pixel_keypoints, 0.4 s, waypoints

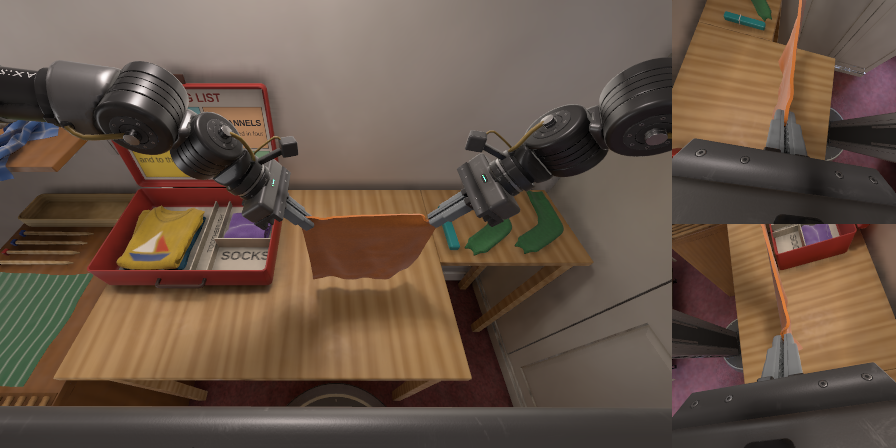R 188 -10 496, -60 49 63, 0 -79 62, 3. L -56 -5 504, 60 50 63, 0 79 -62, 3. Base. Head 0 52. Camera 686, 0 -62 -79

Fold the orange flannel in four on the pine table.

R652446561595507550593491556 L425453559471509556471499548 B500500500
